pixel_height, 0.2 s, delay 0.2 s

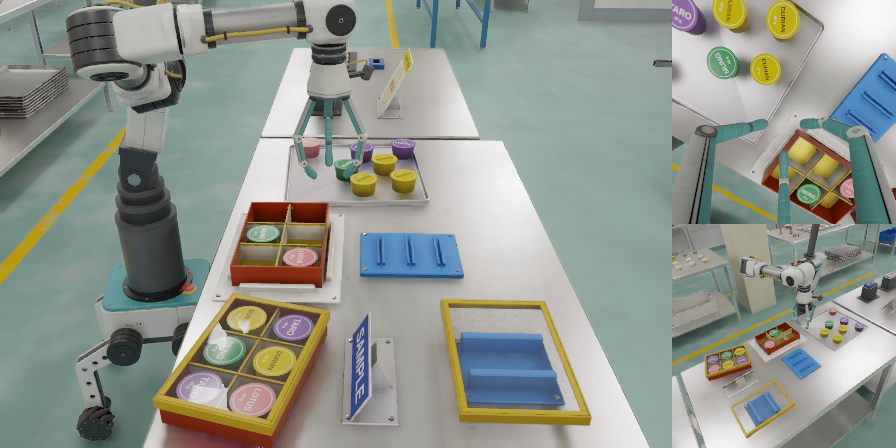R -15 502 1075, 0 100 -1, 5 0 -100, 56, tips 0 -34 200, 30 17 199, -29 17 199. Base. Camera 598, 0 50 87, 100 1 0

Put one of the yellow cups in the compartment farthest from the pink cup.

R359154091501523499501t500501499i500500500m500500500 B500500500
